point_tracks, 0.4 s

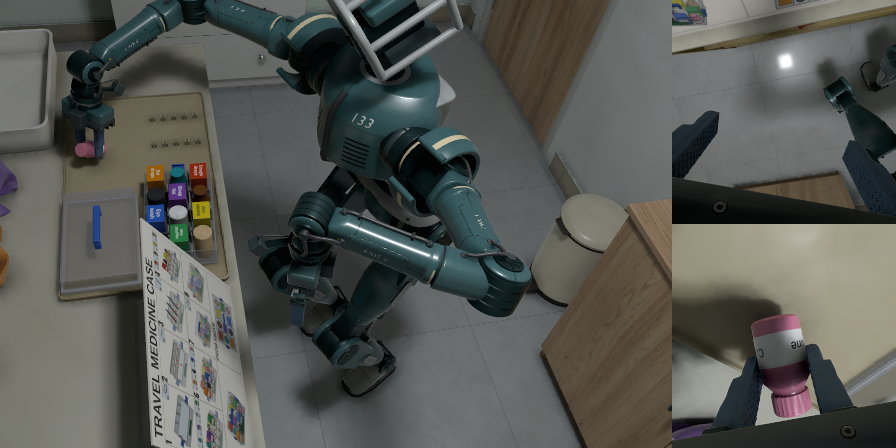R -581 -180 1564, -18 76 62, 90 39 -20, 38. L -54 120 1172, -9 63 77, 20 -75 63, 110. Base. Camera 2008, 9 -63 -77
0: (86.7, 102.4, 1.490)
1: (79.1, 142.3, 1.570)
2: (99.4, 151.2, 1.559)
10: (308.3, 250.2, 1.080)
11: (312.4, 261.8, 1.213)
12: (295.7, 321.6, 1.131)
base: (0.000, 0.000, 0.000)

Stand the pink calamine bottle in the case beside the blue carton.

0: (97.7, 99.2, 1.512)
1: (83.1, 142.6, 1.571)
2: (101.8, 150.9, 1.560)
10: (308.3, 250.1, 1.080)
11: (312.4, 261.8, 1.213)
12: (295.7, 321.5, 1.131)
